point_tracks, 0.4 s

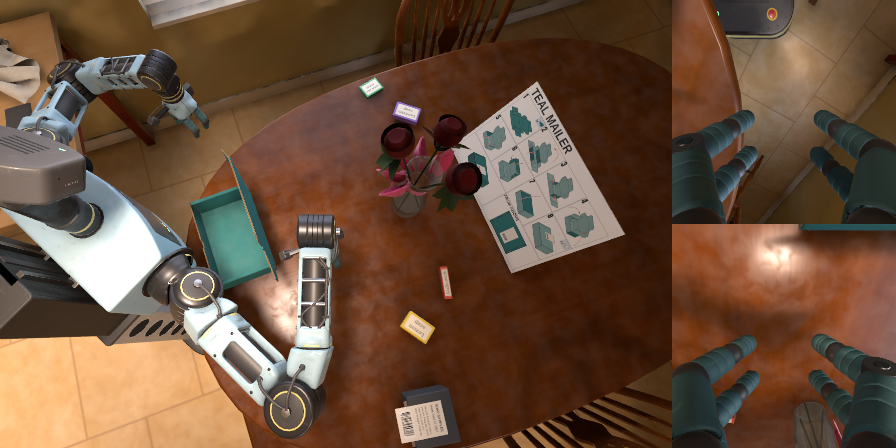R -31 64 922, 2 22 97, -37 -90 22, 46, tips 18 -31 131, 19 31 131, -19 31 131, -19 -31 131. L -403 -283 1060, -1 27 96, -77 -61 16, 50, tips 19 33 131, 19 -33 131, -19 -33 131, -19 33 131. Base. Camera 1825, 1 -27 -96
0: (318.9, 240.3, 0.805)
1: (327.1, 261.7, 0.915)
2: (317.2, 236.8, 0.929)
3: (0.018, -0.031, 0.131)
4: (0.019, 0.031, 0.131)
5: (-0.019, 0.031, 0.131)
6: (-0.019, -0.031, 0.131)
10: (174.1, 96.5, 0.945)
11: (182.4, 114.8, 1.066)
12: (200.0, 129.0, 1.055)
13: (0.019, 0.033, 0.131)
14: (0.019, -0.033, 0.131)
15: (-0.019, -0.033, 0.131)
16: (-0.019, 0.033, 0.131)
base: (0.000, 0.000, 0.000)

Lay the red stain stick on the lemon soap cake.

0: (319.3, 305.2, 0.724)
1: (322.9, 320.9, 0.834)
2: (324.9, 290.3, 0.848)
4: (0.019, 0.032, 0.131)
10: (173.9, 96.6, 0.945)
11: (182.2, 114.8, 1.066)
12: (200.0, 129.0, 1.055)
